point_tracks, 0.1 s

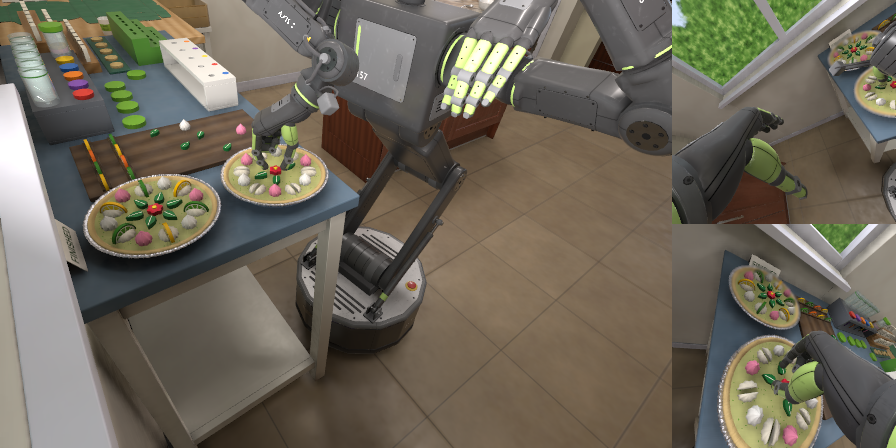R -122 -119 717, -10 73 67, -99 -1 -14, 11, tips 15 28 125, 15 65 125, 6 43 74, -10 40 66, -21 39 59. L 194 -188 514, -8 73 68, 69 -45 57, 96, tips 15 12 123, 21 -106 124, 4 -106 125, -13 -107 122, -28 -104 102. Base. Camera 1339, 8 -73 -68
0: (272.5, 105.3, 0.636)
1: (281.4, 163.1, 0.719)
2: (265.4, 162.6, 0.715)
3: (0.015, 0.028, 0.125)
4: (0.015, 0.065, 0.125)
5: (0.006, 0.043, 0.074)
6: (-0.010, 0.040, 0.066)
7: (-0.021, 0.039, 0.059)
10: (504.7, -7.0, 0.433)
11: (489.2, 81.6, 0.548)
12: (450.6, 101.7, 0.481)
13: (0.015, 0.012, 0.123)
14: (0.021, -0.106, 0.124)
15: (0.004, -0.106, 0.125)
16: (-0.013, -0.107, 0.122)
17: (-0.028, -0.104, 0.102)
base: (0.000, 0.000, 0.000)

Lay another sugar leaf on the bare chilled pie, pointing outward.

0: (266.8, 96.9, 0.631)
1: (277.1, 156.1, 0.714)
2: (259.7, 155.3, 0.710)
3: (0.015, 0.026, 0.124)
4: (0.015, 0.067, 0.125)
5: (0.006, 0.043, 0.073)
6: (-0.010, 0.040, 0.065)
10: (504.6, -7.1, 0.433)
11: (489.1, 81.6, 0.548)
12: (450.6, 101.6, 0.481)
